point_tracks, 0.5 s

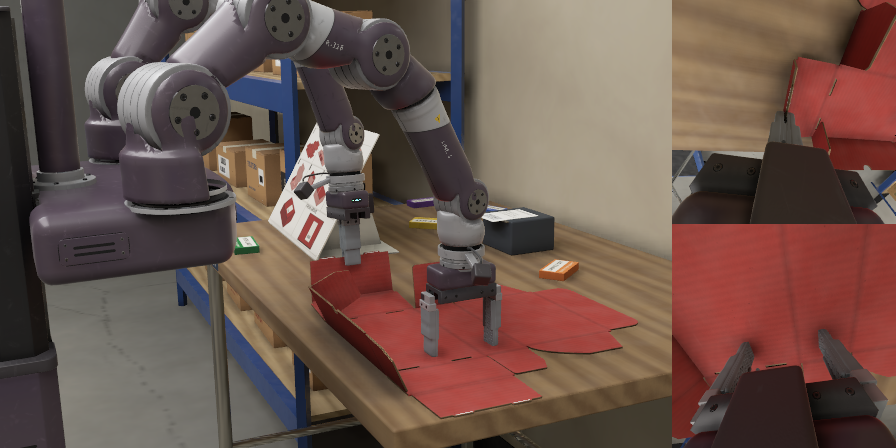R 192 180 1321, 3 97 22, 93 -11 35, 94. L 28 61 1560, 8 99 11, 35 7 -94, 2. Base. Camera 494, -3 -97 -23
0: (460.2, 264.9, 1.294)
1: (427.1, 346.2, 1.301)
2: (492.4, 334.5, 1.341)
10: (345.3, 191.0, 1.547)
11: (352.6, 257.6, 1.549)
12: (348.1, 256.3, 1.570)
base: (0.000, 0.000, 0.000)

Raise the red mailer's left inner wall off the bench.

0: (458.8, 274.8, 1.297)
1: (425.4, 355.8, 1.303)
2: (490.7, 344.2, 1.343)
10: (347.0, 185.8, 1.536)
11: (353.4, 252.8, 1.542)
12: (349.3, 251.4, 1.560)
